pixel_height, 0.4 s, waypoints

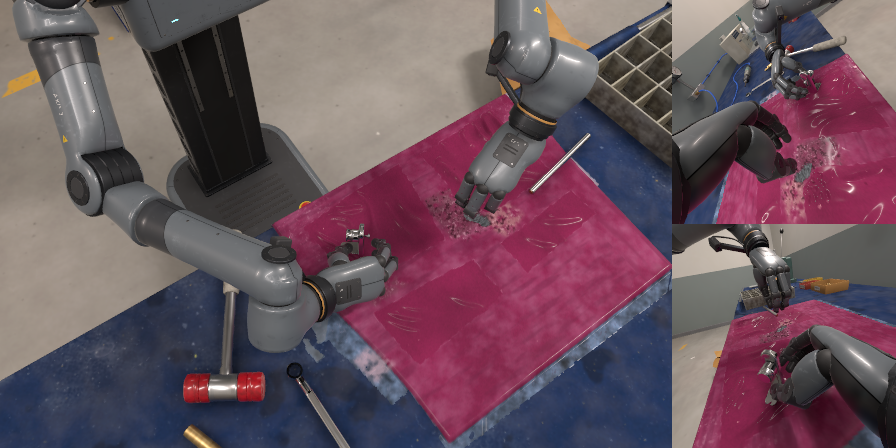R 38 833 373, 8 69 72, 100 -8 -4, 28, tips 17 24 123, 25 69 124, 6 69 125, -13 41 66. L 216 778 444, -1 100 1, 60 0 80, 25, tips 17 -26 124, 25 -68 125, 6 -68 124, -13 -40 67. Camera 862, 0 89 45, 100 0 0

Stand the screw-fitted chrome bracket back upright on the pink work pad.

R361255073484502509499t500500500i500500501m500500500r500500500 L476193083500500500501t500500500i500500500m500500500r500500500
